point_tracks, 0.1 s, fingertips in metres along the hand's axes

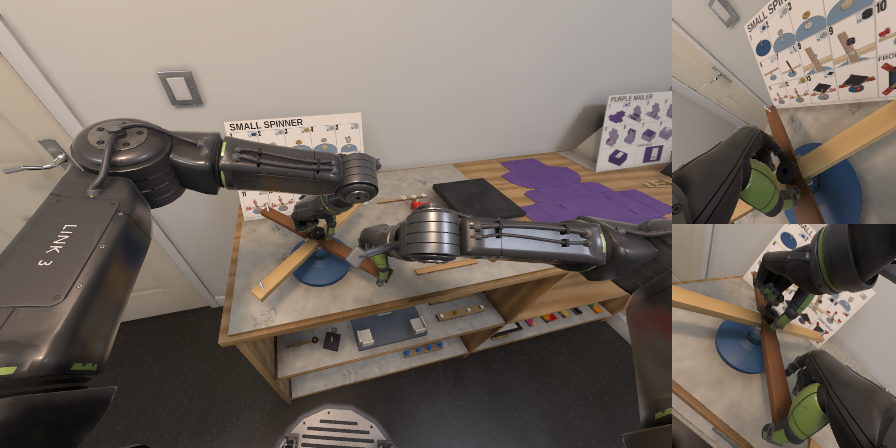R 79 92 506, 0 72 69, -33 -66 68, 50, tips 15 2 125, 15 91 126, 6 44 74, -10 40 66, -21 39 60. L -44 19 548, 0 72 69, 83 38 -40, 25, tips 15 -19 124, 15 -75 125, 6 -43 74, -10 -40 66, -21 -39 60. Base. Head 3 44. Camera 515, 0 -72 -69
0: (377.4, 225.8, 0.422)
1: (377.3, 276.3, 0.482)
2: (363.6, 252.1, 0.529)
3 thumb: (0.015, 0.002, 0.125)
4 index: (0.015, 0.091, 0.126)
5 middle: (0.006, 0.044, 0.074)
6 ring: (-0.010, 0.040, 0.066)
7 little: (-0.021, 0.039, 0.060)
10: (313.3, 190.5, 0.465)
11: (324.3, 234.6, 0.538)
12: (309.5, 227.2, 0.557)
13 thumb: (0.015, -0.019, 0.124)
14 index: (0.015, -0.075, 0.125)
15 middle: (0.006, -0.043, 0.074)
16 ring: (-0.010, -0.040, 0.066)
17 little: (-0.021, -0.039, 0.060)
base: (0.000, 0.000, 0.000)
head: (0.053, 0.760)

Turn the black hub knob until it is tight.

0: (377.3, 225.8, 0.422)
1: (377.2, 276.3, 0.482)
2: (363.6, 252.1, 0.529)
3 thumb: (0.015, 0.002, 0.124)
4 index: (0.015, 0.092, 0.125)
5 middle: (0.006, 0.044, 0.075)
10: (313.3, 190.5, 0.465)
11: (323.2, 234.2, 0.540)
12: (310.4, 227.7, 0.556)
13 thumb: (0.015, -0.022, 0.124)
14 index: (0.015, -0.070, 0.125)
